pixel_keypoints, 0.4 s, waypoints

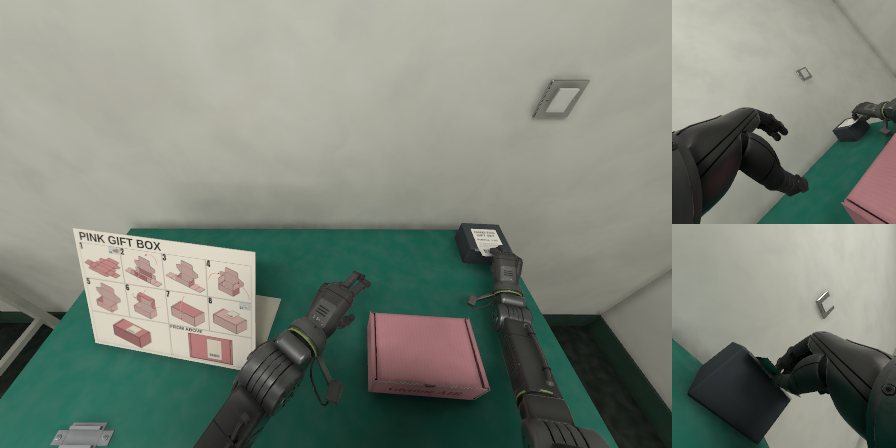R 457 88 758, 32 -25 91, 3 -96 -27, 0, tips 13 37 104, 20 47 105, 6 46 105, -8 34 54, -18 33 49. L 41 146 506, 49 12 87, -34 94 7, 62, tips 13 -2 105, 20 -76 105, 5 -77 105, -8 -34 55, -18 -33 50. Base. Camera 682, 0 -70 -71

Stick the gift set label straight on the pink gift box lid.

R670568490657547492658537492t502518492i498490496m499491495r500500497l500500497 L487628500513643500528581499i500500500m500499500r500500499l500500500 B500500500
